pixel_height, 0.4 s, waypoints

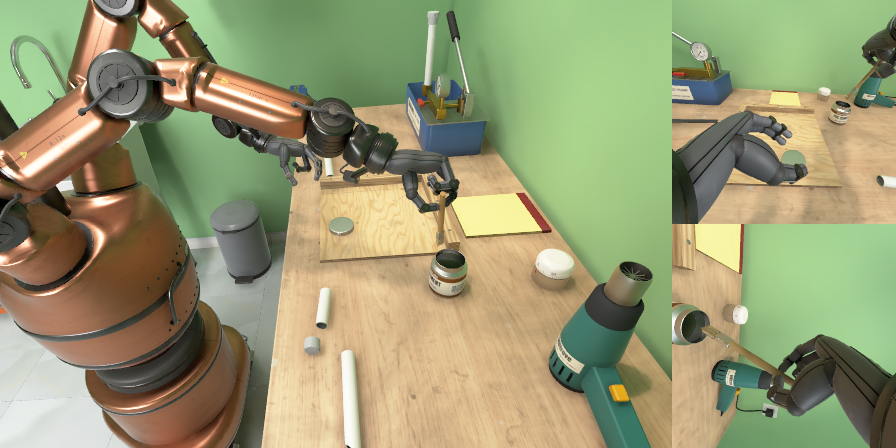R 144 353 460, 40 66 -64, 91 -21 36, 1, tips 14 27 90, 16 46 92, 5 36 56, -8 35 50. L -99 431 703, 31 61 -73, -92 0 -39, 39, tips 12 -13 105, 20 -65 106, 5 -65 106, -9 -34 55. Camera 573, -5 63 78, 100 7 0

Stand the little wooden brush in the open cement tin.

R455231172501500500499t500503499i500497499m500500500r500500500 L304177142500500500501t500500500i500500500m500500500r500500500
